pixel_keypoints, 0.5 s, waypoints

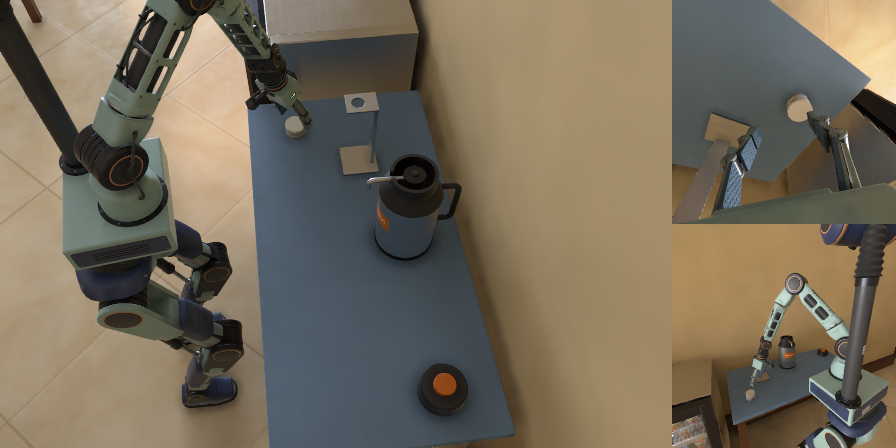R -115 -298 1626, 19 31 93, -78 -52 34, 80. Camera 1334, 0 -54 -84

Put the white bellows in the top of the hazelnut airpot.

R439304524464347524437325522
